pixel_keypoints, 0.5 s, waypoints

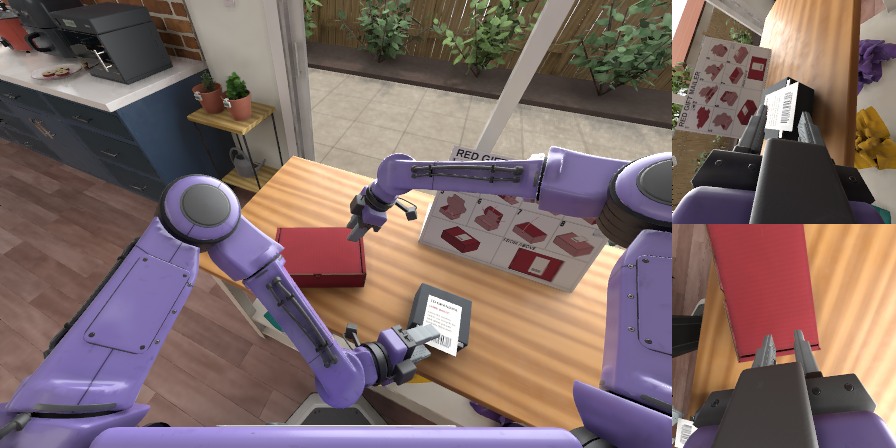R 46 19 649, -38 57 73, -1 -79 61, 29. L 188 245 515, 87 -3 50, -19 90 40, 46. Base. Head 0 50. Camera 645, 0 -64 -77

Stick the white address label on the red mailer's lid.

R539466500517521500516498500 L549697506590679492596663520 B500500500 E501500
